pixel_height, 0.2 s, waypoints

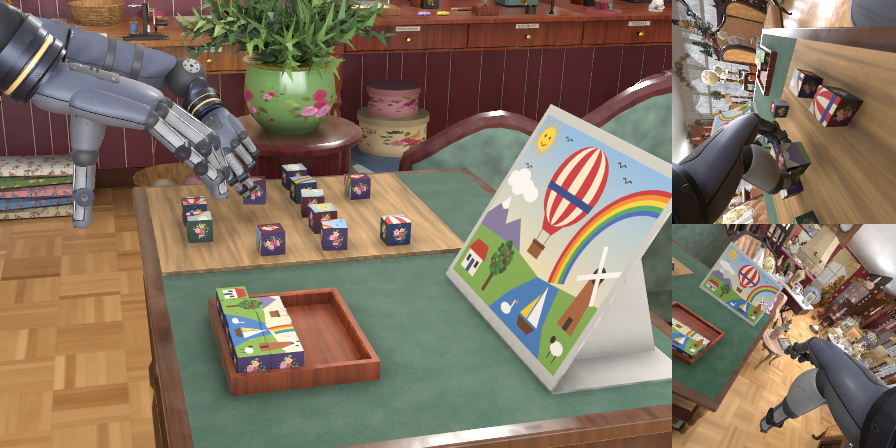R -159 265 774, 20 98 5, 95 -21 24, 96, tips 15 -12 123, 21 106 124, 4 106 125, -13 107 122, -28 104 102. L -145 507 1560, 59 80 8, -12 0 99, 36, tips 15 -18 125, 24 -69 125, 6 -69 126, -10 -40 65, -21 -39 59. Camera 578, 1 35 94, 100 -2 0

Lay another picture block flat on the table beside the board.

R148197313 L247168101499499500484t501487498i500505499m499506498r500500497l500500499
